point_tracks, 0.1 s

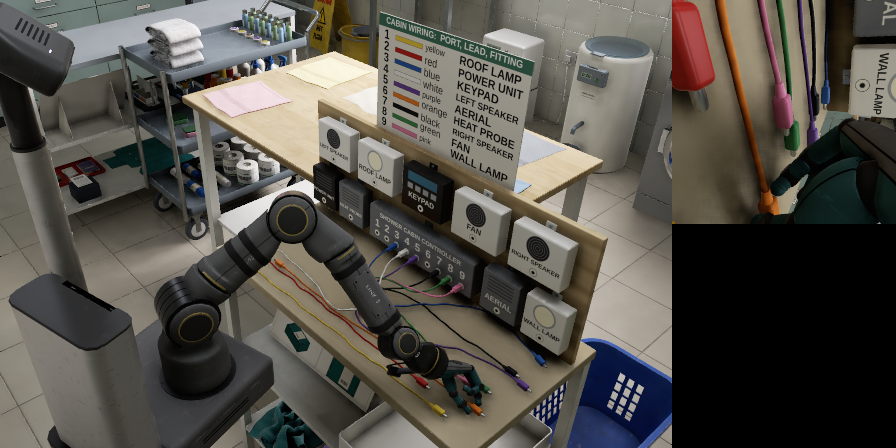R 272 360 1328, 42 91 1, 77 -36 52, 9, tips 13 24 105, 13 54 105, 6 36 63. Base. Camera 1054, -1 -83 -56
0: (446.4, 348.7, 1.326)
1: (466.5, 406.9, 1.320)
2: (476.1, 399.7, 1.335)
3: (0.013, 0.024, 0.105)
4: (0.013, 0.054, 0.105)
5: (0.006, 0.036, 0.063)
base: (0.000, 0.000, 0.000)

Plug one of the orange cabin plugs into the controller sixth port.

0: (446.3, 349.1, 1.327)
1: (467.1, 406.8, 1.322)
2: (475.3, 400.6, 1.334)
3: (0.012, 0.028, 0.105)
4: (0.013, 0.051, 0.105)
5: (0.005, 0.036, 0.063)
